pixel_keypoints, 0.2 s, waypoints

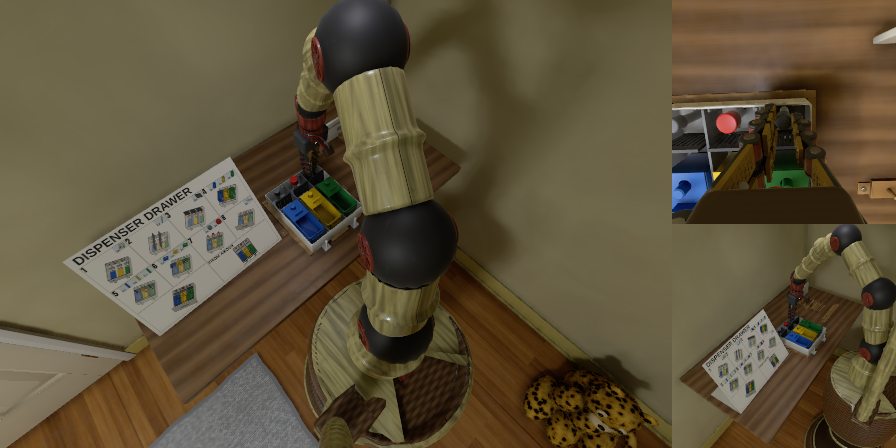R -85 -191 996, -9 40 91, 75 -58 33, 17. Base. Camera 860, 0 -49 -87

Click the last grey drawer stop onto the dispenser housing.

R474378499471414502476409497 B500500500
